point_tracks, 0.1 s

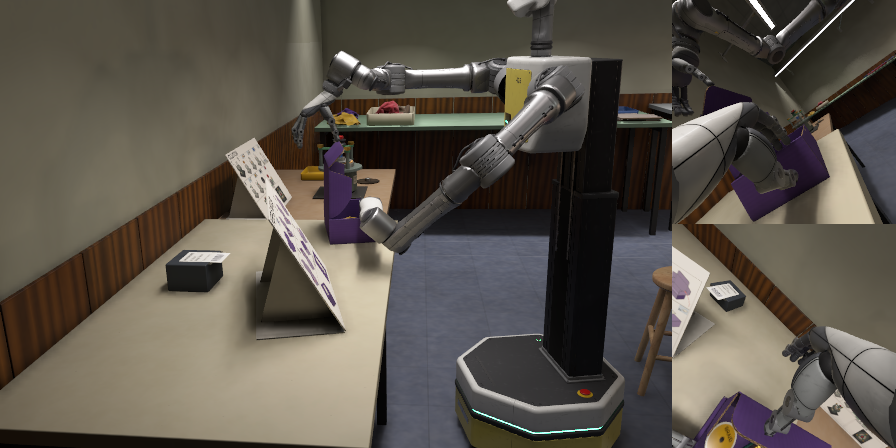R -54 -253 1930, 13 95 28, -99 15 -4, 99, tips 9 -6 134, 25 108 136, 6 109 135, -11 109 131. L 110 -4 1938, -4 45 89, 7 89 -45, 40, tips 14 -23 134, 25 -79 135, 6 -79 135, -11 -79 131. Base. Camera 1385, -3 -96 -28
0: (311.7, 100.1, 1.897)
1: (336.6, 136.9, 1.933)
2: (298.0, 142.5, 1.928)
3: (0.009, -0.006, 0.134)
4: (0.025, 0.108, 0.136)
5: (0.006, 0.109, 0.135)
6: (-0.011, 0.109, 0.131)
10: (375.0, 202.8, 1.831)
11: (372.1, 230.4, 1.924)
12: (370.2, 212.9, 1.951)
13: (0.014, -0.023, 0.134)
14: (0.025, -0.079, 0.135)
15: (0.006, -0.079, 0.135)
16: (-0.011, -0.079, 0.131)
base: (0.000, 0.000, 0.000)

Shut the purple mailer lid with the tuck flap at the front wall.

0: (311.4, 100.4, 1.897)
1: (336.5, 137.1, 1.933)
2: (297.7, 142.8, 1.928)
10: (375.1, 205.0, 1.834)
11: (372.3, 231.0, 1.929)
12: (370.7, 217.9, 1.950)
14: (0.025, -0.078, 0.135)
15: (0.006, -0.058, 0.129)
